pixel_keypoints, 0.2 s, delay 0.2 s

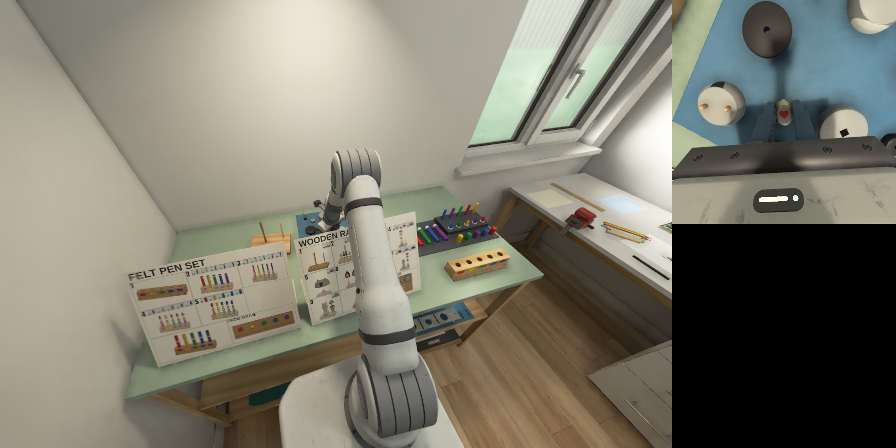R -45 56 1015, -19 61 77, 63 -53 57, 21. Base. Camera 755, 0 -73 -68

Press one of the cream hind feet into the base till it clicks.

R481479446476508457480503449 B500500500
